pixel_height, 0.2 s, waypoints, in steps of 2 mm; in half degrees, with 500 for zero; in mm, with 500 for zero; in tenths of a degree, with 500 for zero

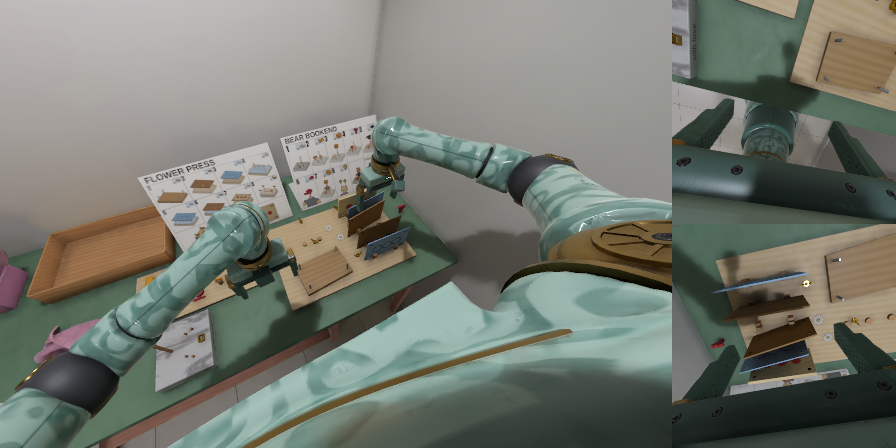R 122 486 464, 0 100 0, -89 0 -46, 110. L -154 497 214, 0 100 0, 89 0 46, 110. Base. Camera 1553, 0 79 61, 100 0 0

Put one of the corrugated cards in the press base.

R376200534 L269281528 B518510490
